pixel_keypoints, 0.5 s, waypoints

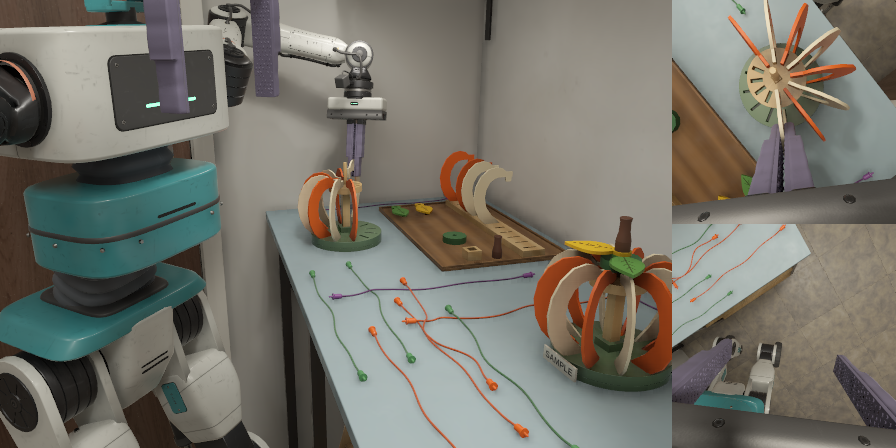R -105 -125 580, 2 95 30, -48 28 -84, 128. L 42 -121 1414, -4 99 12, -95 -7 30, 3. Base. Camera 459, -2 -95 -30

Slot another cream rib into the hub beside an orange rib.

R379117500 L519351503514428502521428504 B500500500
